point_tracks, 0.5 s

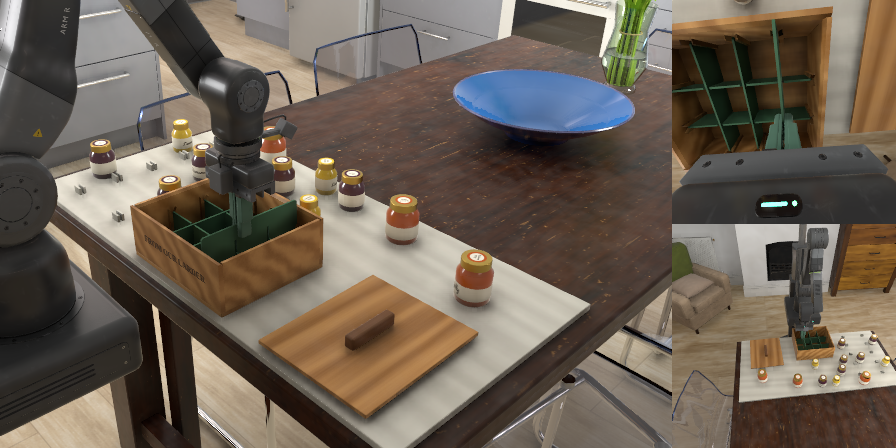R -146 5 1161, -2 87 50, 70 37 -61, 2. Base. Camera 697, 2 -87 -50
0: (237.8, 155.9, 1.102)
1: (236.7, 223.7, 1.168)
2: (245.3, 228.9, 1.155)
base: (0.000, 0.000, 0.000)

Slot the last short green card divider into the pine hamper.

0: (238.2, 184.2, 1.125)
1: (234.7, 247.2, 1.196)
2: (249.1, 256.3, 1.173)
